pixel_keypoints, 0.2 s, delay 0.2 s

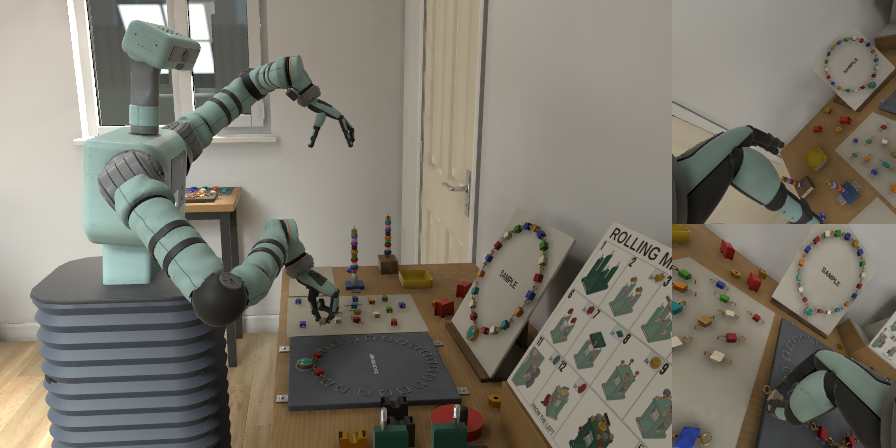R -28 204 1310, -5 94 33, 94 15 -29, 3, tips 13 28 104, 13 50 105, 5 37 56. L -13 -203 1521, 1 97 24, -100 3 -7, 81, tips 13 10 103, 18 -89 104, 3 -90 105. Base. Camera 567, -1 -97 -24

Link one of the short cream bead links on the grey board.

R492589434485660448490664447t501509497i501492497m500500498 L494307499 B500500500
